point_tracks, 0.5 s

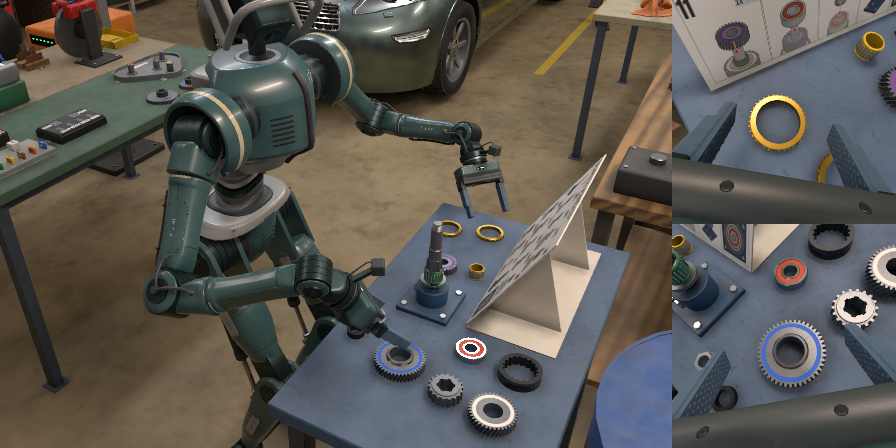R 102 186 1259, 67 47 58, 34 50 -80, 110. L 389 -35 1701, 22 96 -17, -95 17 -26, 88. Base. Camera 1756, -1 -84 -54
0: (347.1, 295.5, 1.190)
1: (375.6, 300.7, 1.311)
2: (403.3, 343.1, 1.207)
10: (474.7, 164.9, 1.721)
11: (467.8, 212.8, 1.687)
12: (505.5, 205.7, 1.715)
base: (0.000, 0.000, 0.000)

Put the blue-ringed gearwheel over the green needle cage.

0: (346.7, 314.5, 1.213)
1: (374.7, 318.0, 1.334)
2: (401.9, 361.0, 1.231)
10: (474.6, 164.9, 1.721)
11: (467.8, 212.8, 1.687)
12: (505.5, 205.7, 1.715)
